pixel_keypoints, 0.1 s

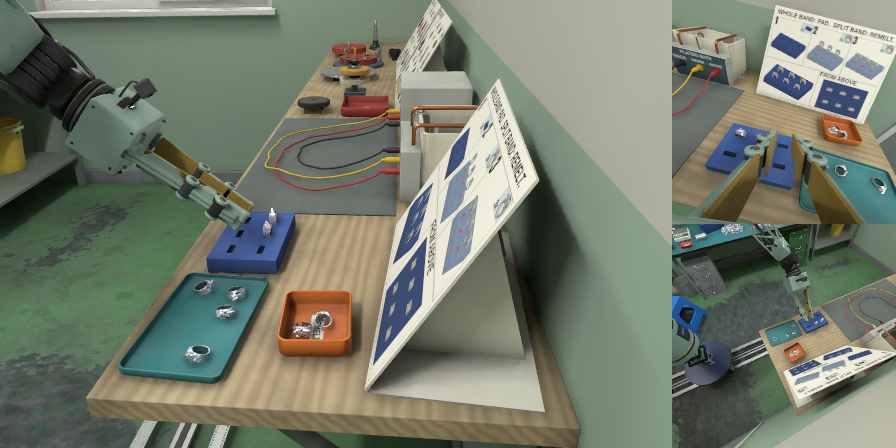R -158 -23 852, 79 57 21, -3 37 -93, 29. Base. Camera 1295, -2 -90 -44

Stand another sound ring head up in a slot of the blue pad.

R332399467394477478388494476 B500500500
